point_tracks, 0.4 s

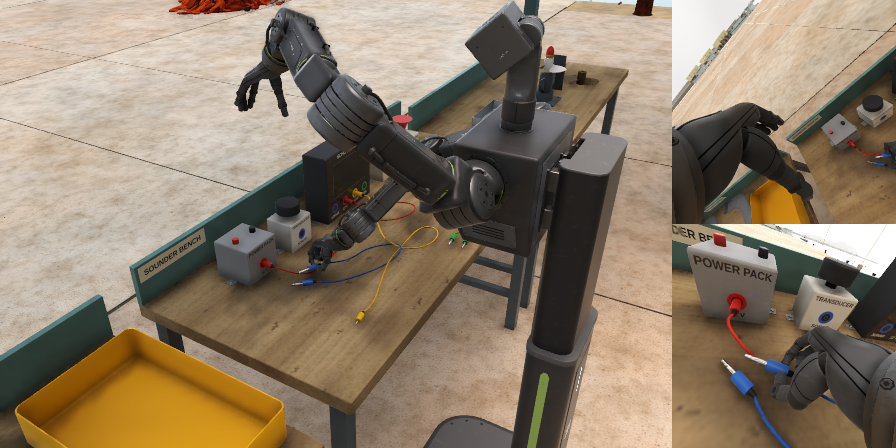R -58 122 1673, -32 90 28, -52 -42 74, 3, tips 15 27 90, 16 49 91, 5 37 56, -8 34 51, -18 33 46. L -149 -246 1296, 3 86 50, 83 25 -49, 81, tips 13 10 103, 18 -89 104, 3 -90 105, -11 -90 102, -24 -88 86. Base. Camera 973, -3 -86 -50
0: (327.7, 228.0, 1.639)
1: (316.0, 269.3, 1.664)
2: (311.8, 265.3, 1.681)
3: (0.015, 0.027, 0.090)
4: (0.016, 0.049, 0.091)
5: (0.005, 0.037, 0.056)
6: (-0.008, 0.034, 0.051)
7: (-0.018, 0.033, 0.046)
10: (259.8, 51.1, 1.236)
11: (283.9, 111.5, 1.272)
12: (247.2, 103.9, 1.321)
13: (0.013, 0.010, 0.103)
14: (0.018, -0.089, 0.104)
15: (0.003, -0.090, 0.105)
16: (-0.011, -0.090, 0.102)
17: (-0.024, -0.088, 0.086)
base: (0.000, 0.000, 0.000)

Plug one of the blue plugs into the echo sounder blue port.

0: (327.4, 225.6, 1.634)
1: (315.4, 266.8, 1.660)
2: (311.8, 263.4, 1.675)
3: (0.016, 0.036, 0.086)
4: (0.017, 0.040, 0.087)
5: (0.005, 0.038, 0.053)
6: (-0.008, 0.035, 0.048)
7: (-0.018, 0.034, 0.043)
10: (260.0, 51.0, 1.236)
11: (284.0, 111.5, 1.272)
12: (247.3, 103.9, 1.321)
